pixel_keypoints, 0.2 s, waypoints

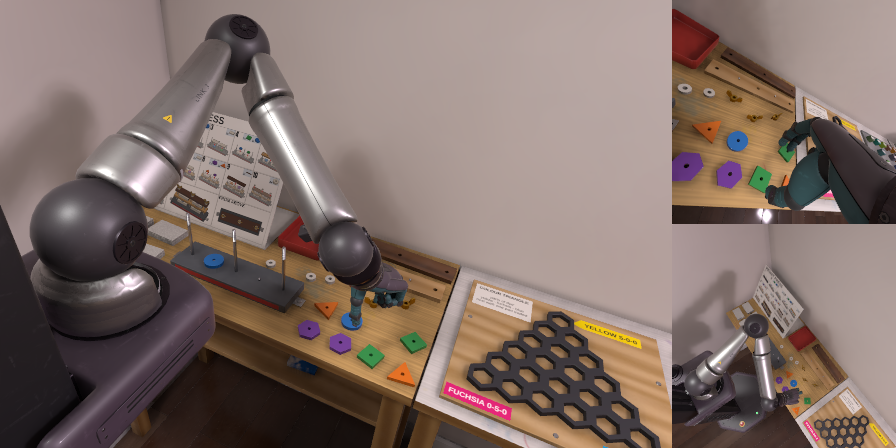R 62 157 812, -8 82 56, 67 -37 64, 58, tips 15 10 124, 24 83 125, 6 83 125, -10 40 66, -21 40 59. Base. Camera 700, 8 -83 -56

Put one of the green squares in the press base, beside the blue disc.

R546595530524682527551647529t500500500i500500500m500501500r500500500l500500499 B500500500
